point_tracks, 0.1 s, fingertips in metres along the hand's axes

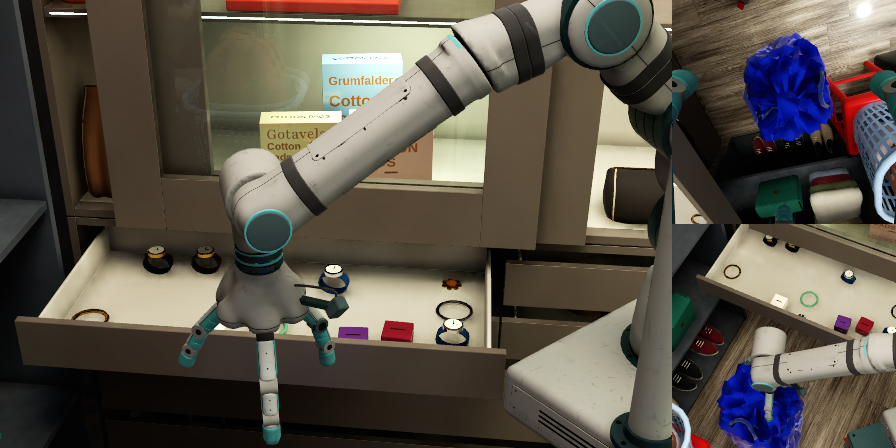R -91 207 1290, 1 88 48, -80 30 -53, 184, tips 0 -98 182, 84 48 181, -104 60 172. Camera 1017, -1 -88 -48
0: (261.0, 303.5, 1.233)
1: (327.8, 351.8, 1.343)
2: (197.9, 411.2, 1.236)
3 thumb: (0.000, -0.098, 0.182)
4 index: (0.084, 0.048, 0.181)
5 middle: (-0.104, 0.060, 0.172)

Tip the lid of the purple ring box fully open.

0: (261.1, 303.7, 1.232)
1: (323.1, 354.1, 1.339)
2: (203.6, 408.7, 1.240)
3 thumb: (0.000, -0.070, 0.189)
4 index: (0.065, 0.038, 0.186)
5 middle: (-0.116, 0.067, 0.162)
